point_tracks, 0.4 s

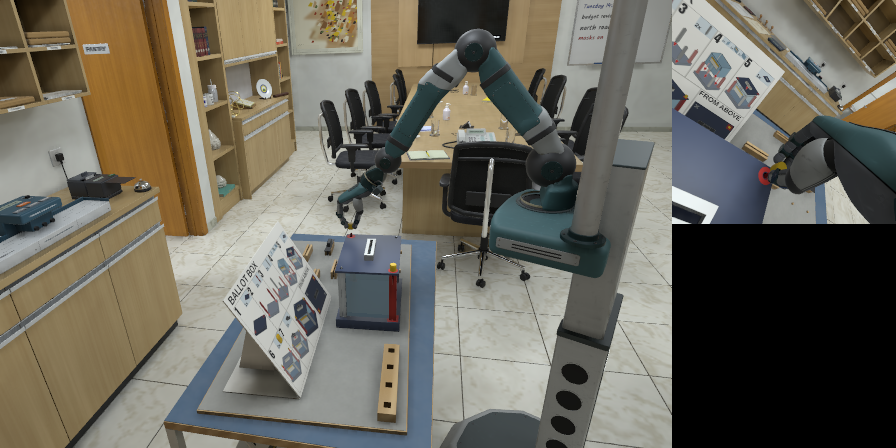R 45 0 1374, 4 91 41, -94 -10 32, 10, tips 16 34 125, 21 59 125, 4 60 126. Base. Camera 807, -4 -91 -41
0: (348.5, 186.5, 1.324)
1: (354.2, 223.6, 1.369)
2: (345.0, 222.6, 1.379)
3: (0.016, 0.034, 0.125)
4: (0.021, 0.059, 0.125)
5: (0.004, 0.060, 0.126)
base: (0.000, 0.000, 0.000)

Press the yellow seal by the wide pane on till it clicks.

0: (348.7, 189.2, 1.327)
1: (353.0, 226.0, 1.374)
2: (346.8, 225.3, 1.380)
3: (0.016, 0.045, 0.122)
4: (0.021, 0.054, 0.124)
5: (0.004, 0.056, 0.125)
